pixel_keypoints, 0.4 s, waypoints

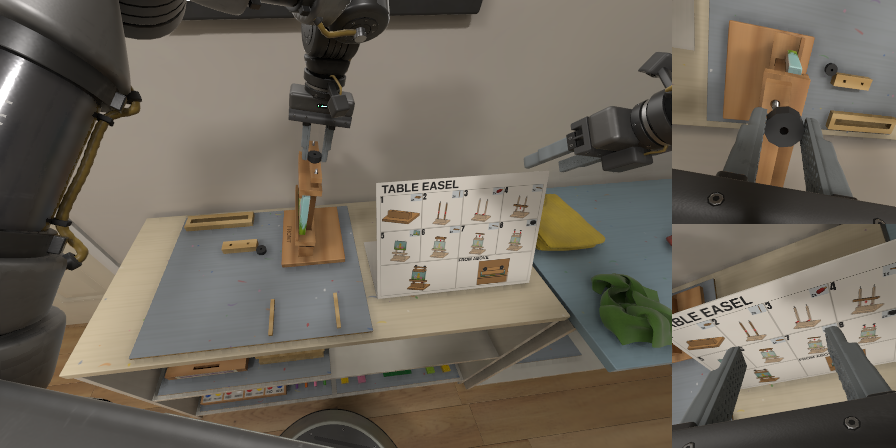R 370 -106 439, -21 14 97, 98 4 20, 65. L -43 -144 523, -17 69 71, -98 -7 -18, 29. Camera 1380, 0 -68 -73

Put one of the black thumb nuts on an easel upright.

R807353499691403499730409499 L490312518476400519486401510
